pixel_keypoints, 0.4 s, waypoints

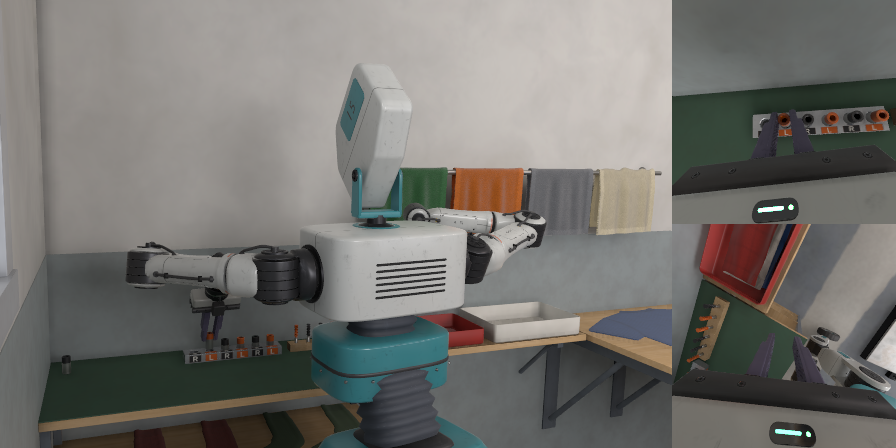R 193 228 1713, -7 96 25, 65 24 -72, 34. L -358 314 1760, -23 78 57, 91 -3 42, 21. Base. Camera 609, 2 -99 -13

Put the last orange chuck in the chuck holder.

R573560500 L379624501376669499370669504
